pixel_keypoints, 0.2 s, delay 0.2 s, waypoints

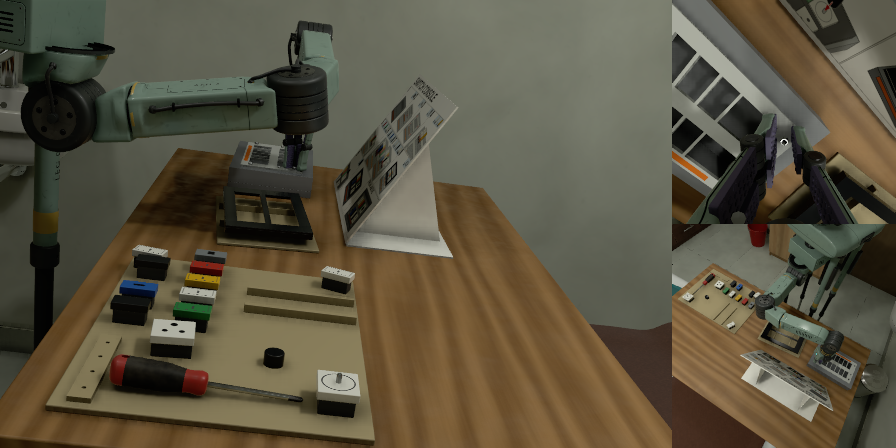R -79 -130 1700, -14 94 30, 73 30 -61, 15. Base. Camera 454, 14 -95 -29

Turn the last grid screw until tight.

R466318501455402496464406506 B500500500
